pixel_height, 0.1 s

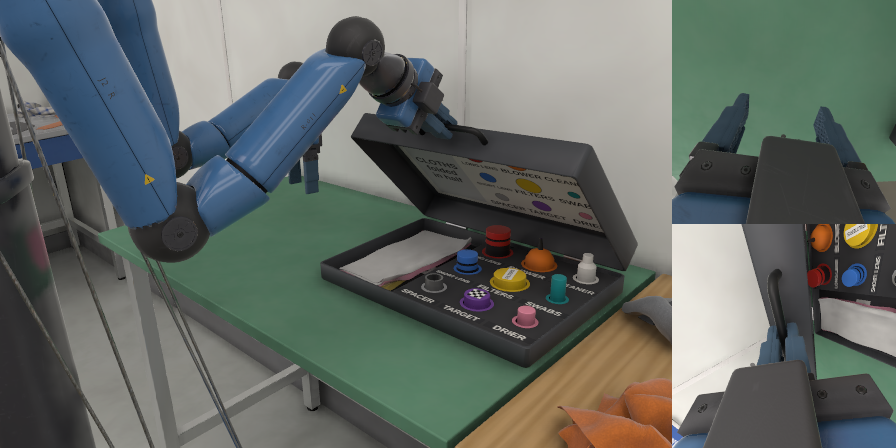R 153 205 921, 59 61 53, -45 80 -41, 10. L -96 392 1283, -1 100 0, 46 1 -89, 78. Base. Camera 498, -2 36 93, 100 6 0

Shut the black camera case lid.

R433137280502499500491 L302182106500500500500 B500500500
